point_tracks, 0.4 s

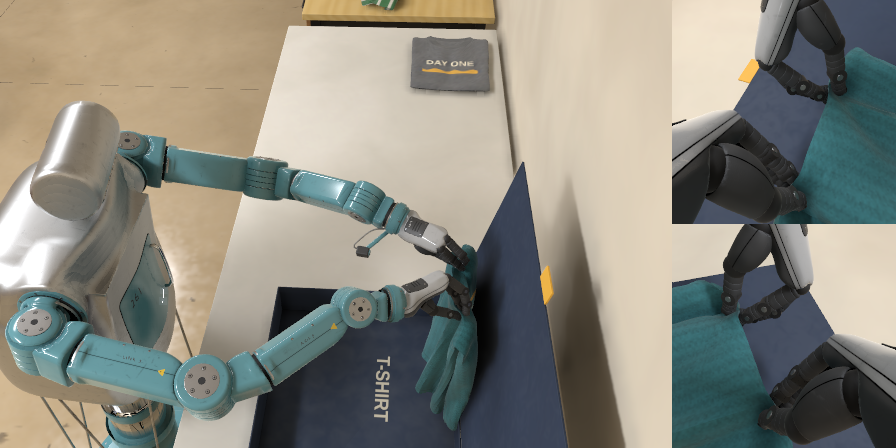R 231 160 1331, 72 54 44, 62 -78 -6, 0, tips 20 36 125, 22 52 126, 8 50 126. L 243 77 1413, 72 53 44, -50 -3 86, 1, tips 14 -34 125, 22 -50 126, 8 -49 126. Base. Camera 1434, -3 -71 -71
0: (416.0, 276.9, 1.279)
1: (456.4, 313.7, 1.332)
2: (463.1, 305.3, 1.331)
3: (0.020, 0.036, 0.125)
4: (0.022, 0.052, 0.126)
5: (0.008, 0.050, 0.126)
10: (417.3, 230.0, 1.360)
11: (455.1, 261.9, 1.422)
12: (461.9, 262.7, 1.404)
13: (0.014, -0.034, 0.125)
14: (0.022, -0.050, 0.126)
15: (0.008, -0.049, 0.126)
base: (0.000, 0.000, 0.000)

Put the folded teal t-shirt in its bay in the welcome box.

0: (410.7, 288.0, 1.301)
1: (448.7, 324.5, 1.356)
2: (455.6, 316.4, 1.356)
3: (0.019, 0.069, 0.109)
4: (0.018, 0.029, 0.115)
5: (0.005, 0.039, 0.120)
10: (412.0, 241.2, 1.383)
11: (447.8, 273.0, 1.446)
12: (454.4, 274.0, 1.429)
13: (0.019, -0.069, 0.109)
14: (0.018, -0.027, 0.114)
15: (0.005, -0.039, 0.120)
